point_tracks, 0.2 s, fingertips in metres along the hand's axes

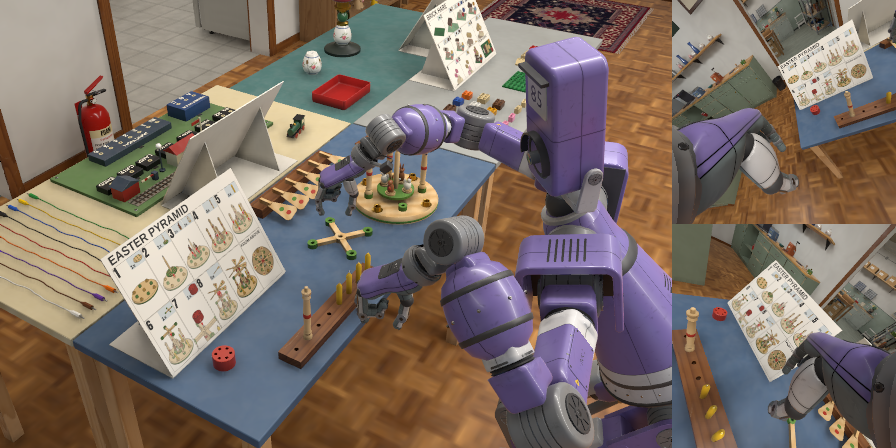R -2 -32 1680, -4 81 58, -100 -1 -5, 30, tips 15 16 124, 15 78 126, 7 43 74, -10 40 66. L 76 158 1200, 0 82 58, 97 15 -21, 24, tips 15 -19 124, 15 -75 126, 6 -43 74, -10 -40 66. Base. Camera 1167, 0 -81 -58
0: (336.1, 165.2, 1.610)
1: (344.7, 209.6, 1.681)
2: (323.4, 209.3, 1.679)
3 thumb: (0.015, 0.016, 0.124)
4 index: (0.015, 0.078, 0.126)
5 middle: (0.007, 0.043, 0.074)
6 ring: (-0.010, 0.040, 0.066)
10: (383.1, 261.4, 1.131)
11: (393.4, 320.2, 1.196)
12: (367.3, 315.5, 1.205)
13 thumb: (0.015, -0.019, 0.124)
14 index: (0.015, -0.075, 0.126)
15 middle: (0.006, -0.043, 0.074)
16 ring: (-0.010, -0.040, 0.066)
base: (0.000, 0.000, 0.000)

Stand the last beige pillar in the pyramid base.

0: (327.8, 180.2, 1.557)
1: (337.0, 224.9, 1.630)
2: (315.1, 225.8, 1.623)
3 thumb: (0.015, 0.015, 0.124)
10: (383.1, 261.5, 1.131)
11: (393.3, 320.3, 1.195)
12: (367.4, 315.6, 1.205)
14 index: (0.014, -0.075, 0.125)
